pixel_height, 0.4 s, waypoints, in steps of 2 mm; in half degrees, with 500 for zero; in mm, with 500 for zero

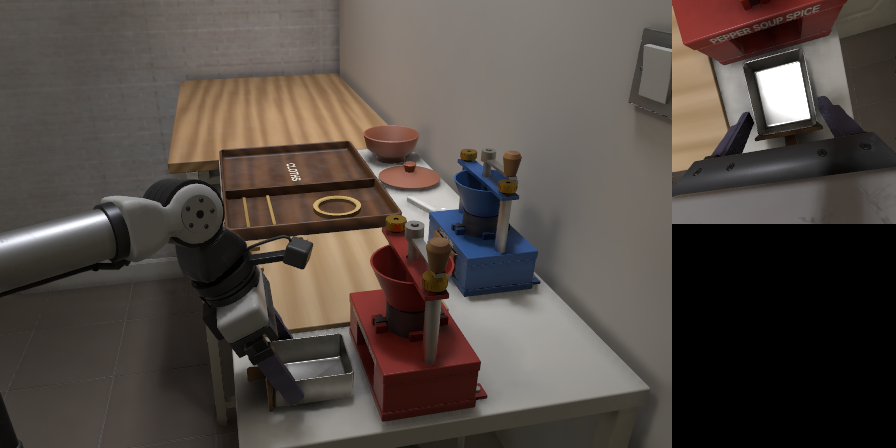R -61 446 547, 42 91 8, 18 0 -98, 91. Camera 1328, 0 44 90, 100 1 0

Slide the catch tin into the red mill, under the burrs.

R286361441500500500463
